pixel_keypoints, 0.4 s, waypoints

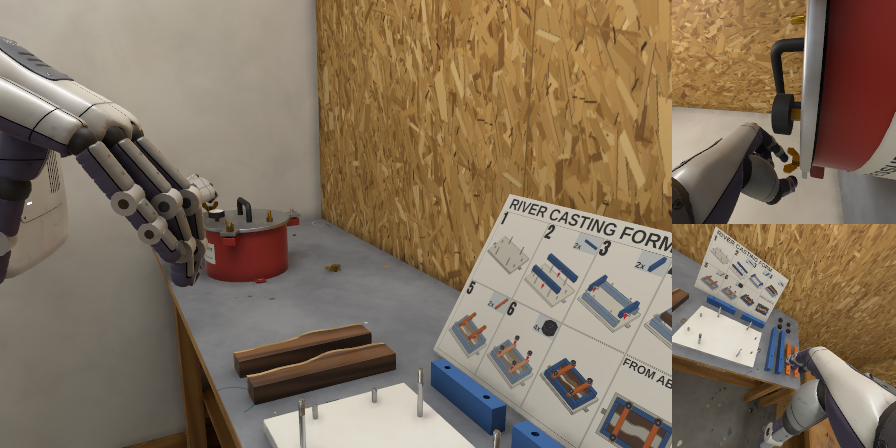R -152 24 342, 2 97 24, 99 -5 11, 96, tips 15 -12 123, 21 106 124, 4 106 125, -13 107 122, -28 104 102. L -347 -52 1444, -14 21 97, -78 58 -24, 12, tips 15 -28 125, 15 -66 126, 6 -44 69, -10 -41 62, -22 -40 56. Camera 450, -2 -97 -24

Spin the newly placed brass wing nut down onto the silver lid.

R229257500158564501351548499 L363440487359467487376450490t500516500i500484500m500501504r500500503l500500501
